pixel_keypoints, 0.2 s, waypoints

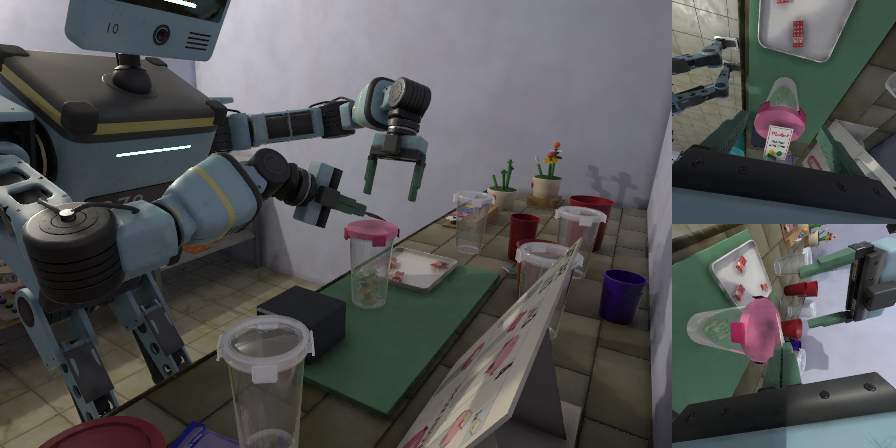R 43 -28 852, 80 26 54, 31 -95 0, 0. L 115 -68 937, -21 98 0, 83 17 -53, 96. Base. Camera 450, 2 -96 -29

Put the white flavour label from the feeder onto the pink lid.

R472452513521484512524473512 L560373489566459501534451478 B500500500
